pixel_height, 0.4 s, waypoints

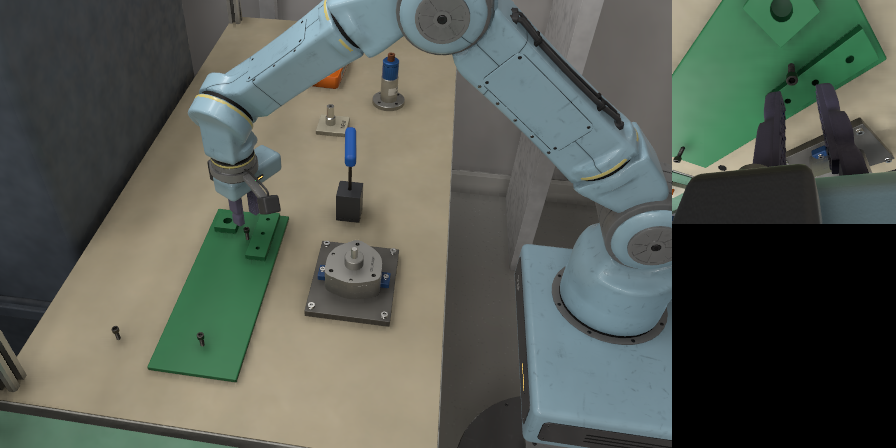R -148 663 731, 0 100 0, 64 0 77, 23. Camera 727, 0 68 73, 100 0 0

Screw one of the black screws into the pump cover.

R241220054501500500500
